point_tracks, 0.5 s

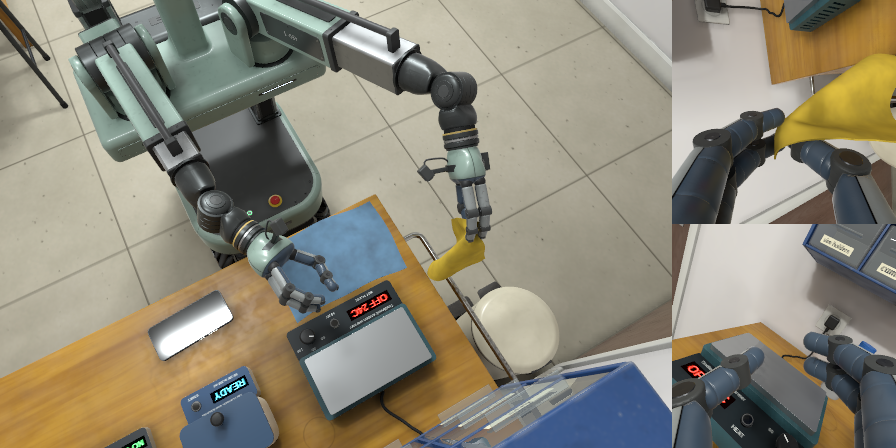R -24 117 792, 80 57 -19, -50 45 -74, 32, tips 0 -25 145, 12 24 146, -12 24 146. L 245 11 822, 18 97 14, -6 -13 99, 0, tips 0 4 147, 12 -8 148, -12 -5 147. Camera 1720, -1 -38 -92
0: (267.1, 250.7, 0.815)
1: (328.9, 283.3, 0.811)
2: (313.2, 300.3, 0.773)
3: (0.000, -0.025, 0.145)
4: (0.012, 0.024, 0.146)
5: (-0.012, 0.024, 0.146)
10: (463.3, 162.3, 0.805)
11: (470.9, 228.5, 0.832)
12: (475.0, 230.2, 0.812)
13: (0.000, 0.004, 0.147)
14: (0.012, -0.008, 0.148)
15: (-0.012, -0.005, 0.147)

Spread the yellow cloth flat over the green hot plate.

0: (275.9, 245.2, 0.841)
1: (338.2, 270.8, 0.823)
2: (320.9, 292.1, 0.796)
4: (0.012, 0.024, 0.147)
5: (-0.012, 0.024, 0.147)
10: (423.6, 189.5, 0.699)
11: (449.4, 254.3, 0.743)
12: (452.7, 259.0, 0.723)
13: (0.000, -0.010, 0.139)
14: (0.012, 0.004, 0.143)
15: (-0.012, 0.004, 0.143)
